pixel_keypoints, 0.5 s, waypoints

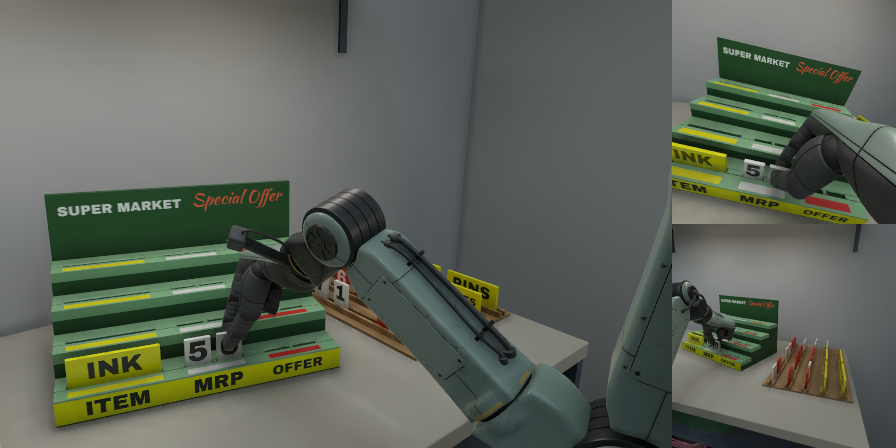R -142 143 736, -46 85 26, -24 -40 88, 2, tips 20 37 149, 22 63 150, 8 54 76, -13 52 68. Base. Camera 416, 3 -96 -27

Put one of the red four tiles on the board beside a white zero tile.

R462511521426627523428607538t500495500i499514500m500500510r500497511 B500500500
